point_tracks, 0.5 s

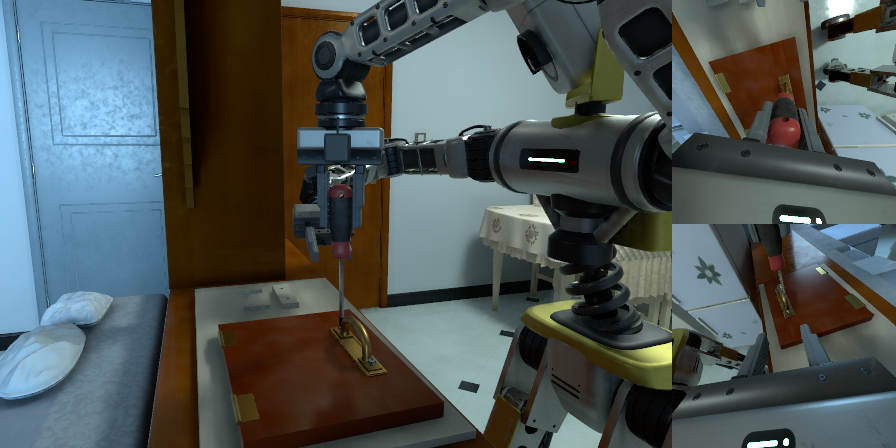R -8 48 783, 16 56 -81, -98 3 -17, 45. L 7 -8 633, 0 99 17, 99 3 -14, 33. Base. Camera 298, 0 -98 -17
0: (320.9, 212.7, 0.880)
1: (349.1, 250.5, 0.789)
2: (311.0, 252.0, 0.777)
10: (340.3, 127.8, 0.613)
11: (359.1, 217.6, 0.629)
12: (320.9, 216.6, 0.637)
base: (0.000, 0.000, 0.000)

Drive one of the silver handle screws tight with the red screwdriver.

0: (320.7, 212.9, 0.880)
1: (348.9, 250.7, 0.788)
2: (310.9, 252.1, 0.777)
10: (342.1, 129.4, 0.614)
11: (343.2, 219.6, 0.625)
12: (339.2, 217.3, 0.644)
